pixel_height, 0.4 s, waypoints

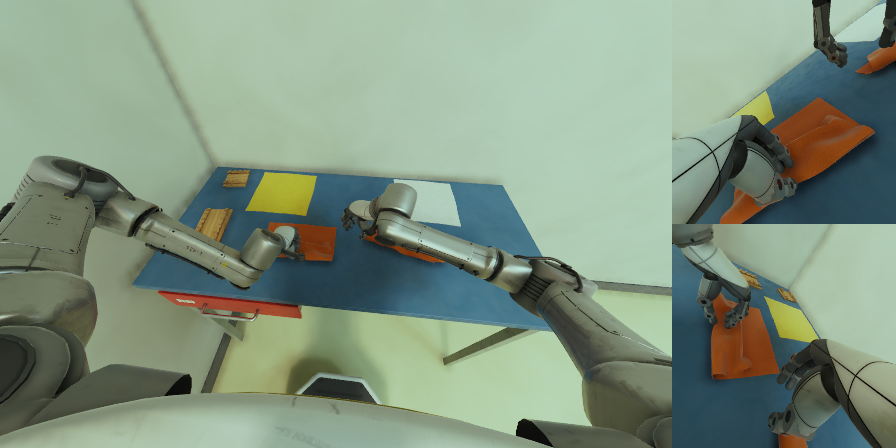R 63 581 451, 0 100 1, -67 -1 74, 40, tips 14 23 134, 25 79 135, 7 79 136, -11 79 131. L -142 638 410, 1 100 5, -9 5 -99, 14, tips 16 -35 134, 25 -65 135, 6 -66 135, -11 -66 131. Base. Head 6 50. Camera 796, 0 77 64, 100 0 0

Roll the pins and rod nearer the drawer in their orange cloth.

R354230215500500500501t500501500i500499500m500499500r500500500 L294247158500500500501t500500500i501498500m500500501r500500500 E500500
